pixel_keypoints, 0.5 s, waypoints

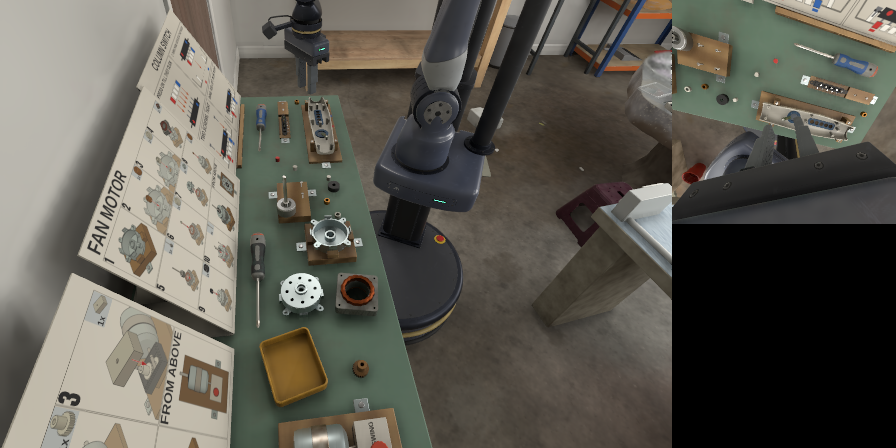R -72 -341 914, -5 67 74, -64 -59 49, 30. Base. Camera 652, 5 -66 -75

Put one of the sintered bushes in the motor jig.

R460230695463298677459286679
